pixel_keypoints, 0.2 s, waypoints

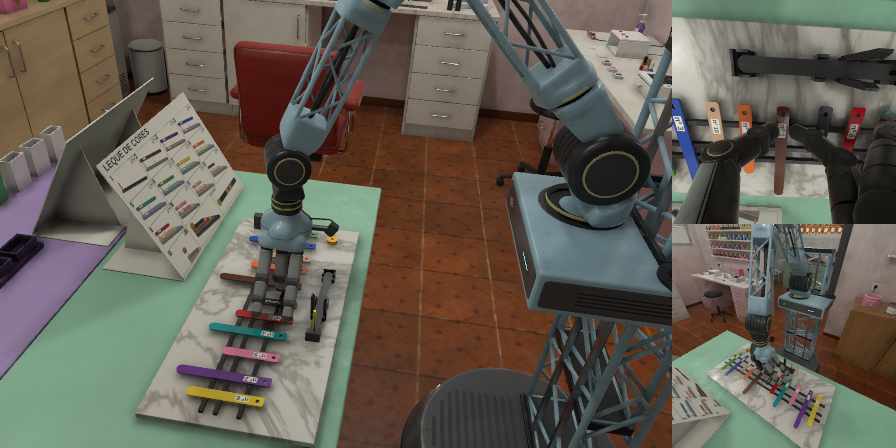R -105 114 1134, -6 83 56, -15 55 -82, 12, tips 0 -19 176, 30 122 159, 0 16 178, -30 122 159. Camera 778, 5 -83 -56

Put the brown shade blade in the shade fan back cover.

R448509500448575496447583504t500507500i500503498m500493500r500503498
